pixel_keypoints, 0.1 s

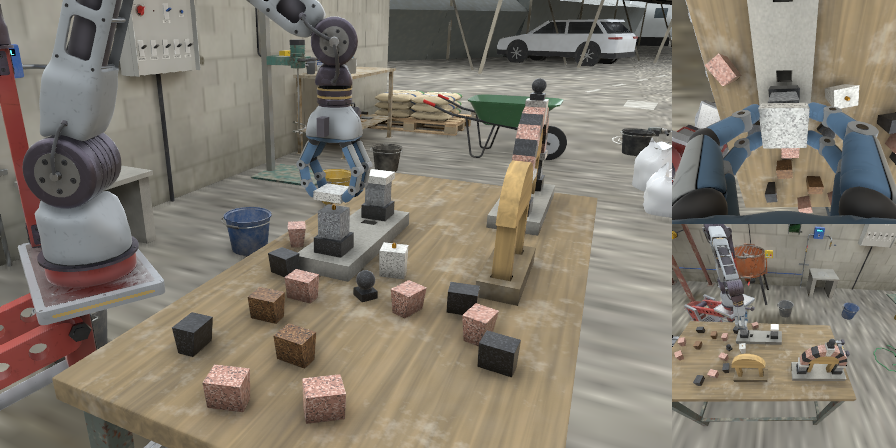R -3 -63 953, 0 94 35, 90 16 -42, 47, tips 18 -31 146, 18 32 146, -18 32 146, -18 -31 146. Base. Camera 423, 0 -94 -35

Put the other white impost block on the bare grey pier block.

R498357506485453502510459509t500532488i500456480m500456480r500544480 B500500500
